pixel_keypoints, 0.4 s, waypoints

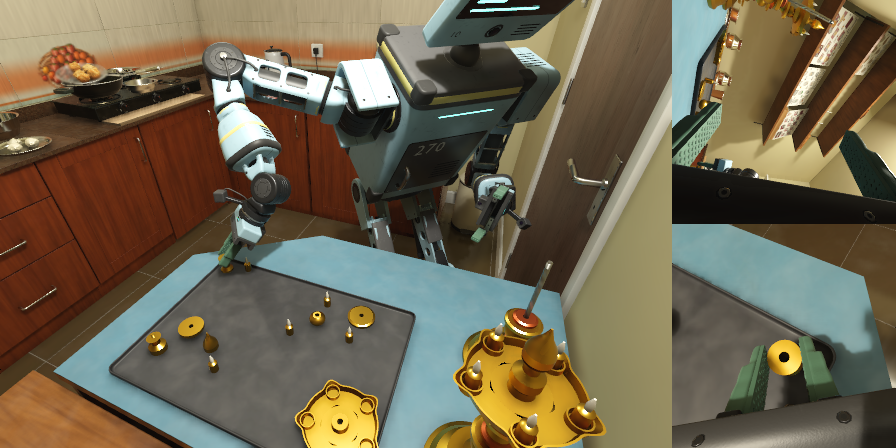R -269 79 825, -59 76 27, -31 -52 79, 29. L 366 -16 830, -56 28 -78, 24 -85 -47, 110. Base. Camera 578, -1 -83 -56

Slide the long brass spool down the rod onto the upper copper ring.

R416457441390523452389515425 L658471500 B500500500
